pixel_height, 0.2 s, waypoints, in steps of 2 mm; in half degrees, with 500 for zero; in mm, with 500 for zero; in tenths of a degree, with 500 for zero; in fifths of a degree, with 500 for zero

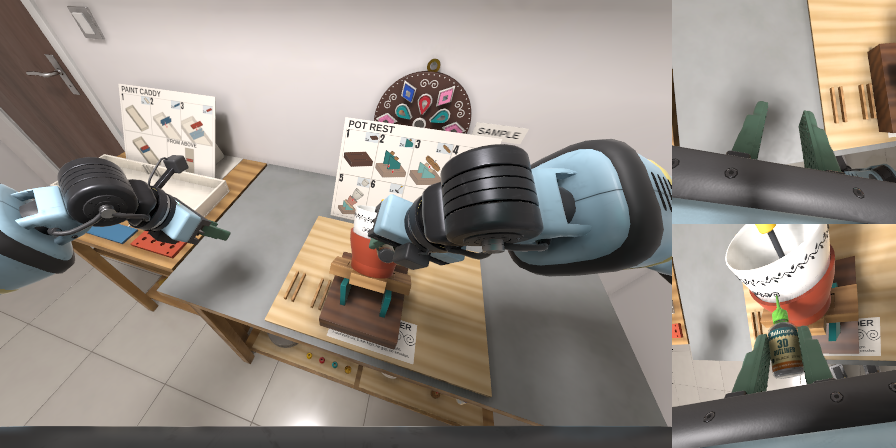R 81 326 252, -23 87 43, 92 34 -18, 29. L -249 390 348, 32 85 43, 81 -1 -59, 34. Base. Head 0 47. Camera 1345, 0 73 68, 100 0 0

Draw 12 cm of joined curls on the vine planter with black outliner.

R386247510501495499499 L216229477 B500500500
